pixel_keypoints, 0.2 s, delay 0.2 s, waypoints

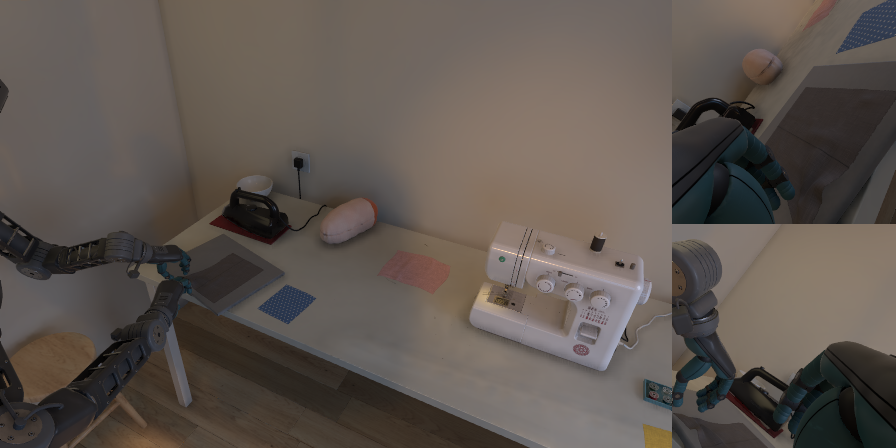R -421 198 1258, 5 25 97, 6 -97 25, 28, tips 15 26 124, 21 68 125, 4 68 125, -13 68 122. L -498 156 1491, 4 65 76, -84 43 -32, 27, tips 15 -26 124, 21 -68 125, 4 -68 125, -12 -68 121. Base. Camera 1735, 0 -84 -54

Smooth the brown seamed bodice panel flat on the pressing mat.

R323602500341625499343594501t500500500i500500501m500500500r500500500 L330544511333584510350571512t500500500i500499500r500500501 B500500500
